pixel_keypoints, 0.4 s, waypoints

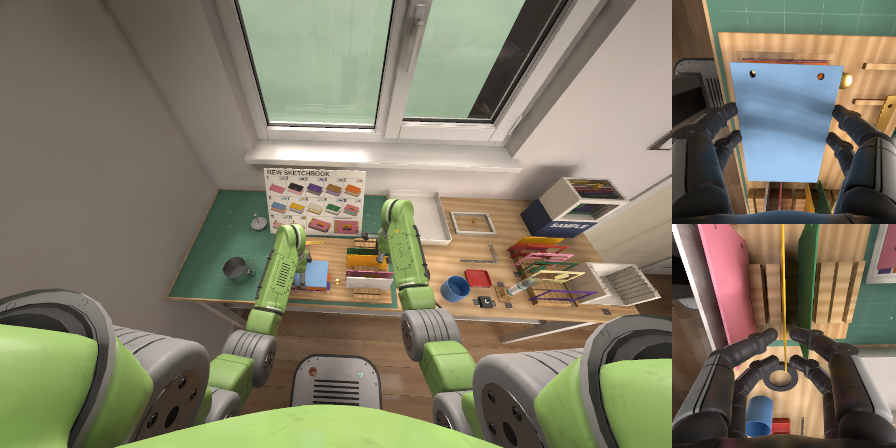R 174 116 837, 0 58 82, 5 -81 58, 12, tips 18 -14 146, 18 14 146, -18 14 146, -18 -14 146. L -133 186 863, 0 58 82, 5 -82 57, 102, tips 18 60 147, 18 -58 147, -18 -58 147, -18 59 147. Base. Head 2 55. Camera 885, 0 -58 -82

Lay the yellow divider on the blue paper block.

R550522511545550514545543506t500506500i500494500m500493500r500507500 L460553520467555512464593523t500497500i500509501m500508501r500490501 B500500500
